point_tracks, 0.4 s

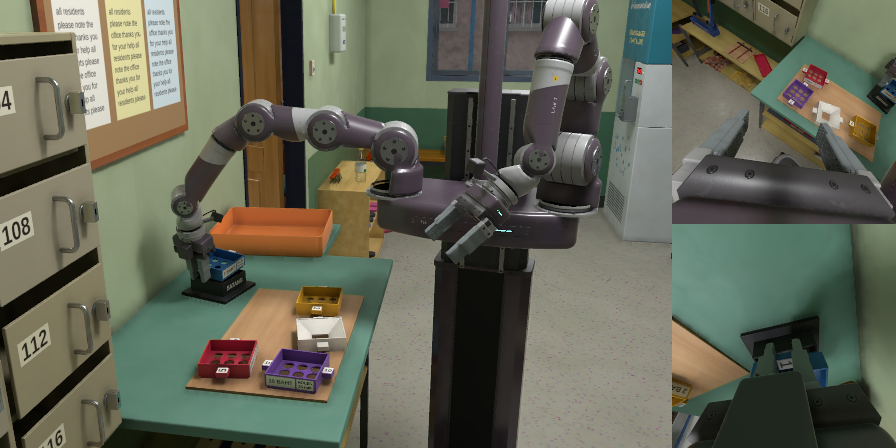R -354 132 1708, 6 84 54, -88 -20 42, 24. L 201 35 1220, -73 68 8, -25 -37 90, 94. Base. Camera 1515, 0 -95 -30
0: (191.2, 235.2, 1.643)
1: (206.1, 275.6, 1.698)
2: (192.7, 271.6, 1.717)
10: (491.4, 198.0, 1.211)
11: (431.5, 230.4, 1.271)
12: (455.6, 254.4, 1.169)
base: (0.000, 0.000, 0.000)

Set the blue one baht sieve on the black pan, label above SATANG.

0: (191.2, 238.3, 1.643)
1: (205.0, 278.3, 1.699)
2: (194.6, 275.4, 1.713)
10: (491.4, 198.1, 1.211)
11: (431.5, 230.4, 1.271)
12: (455.6, 254.4, 1.169)
